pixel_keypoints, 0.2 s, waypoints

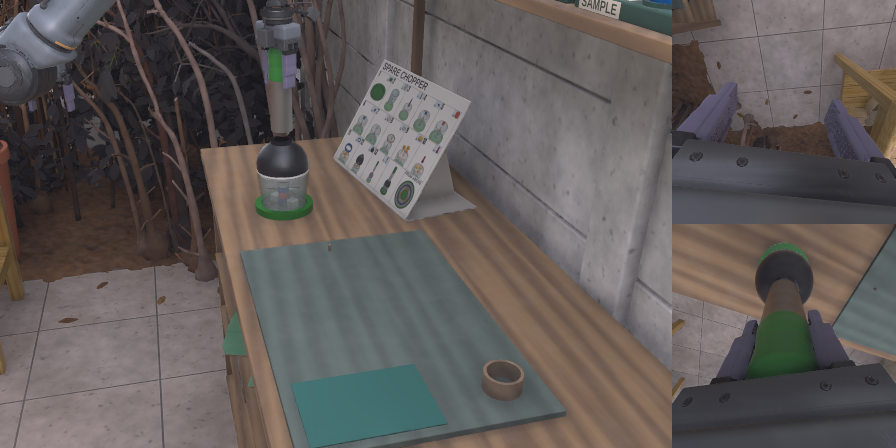R -122 -314 1544, 0 90 44, 71 31 -64, 50. L -775 -322 1931, 0 89 45, -100 -1 3, 94. Base. Camera 716, 0 -89 -45

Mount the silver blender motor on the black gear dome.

R441199499434280497452288501 L209258500 B499499500
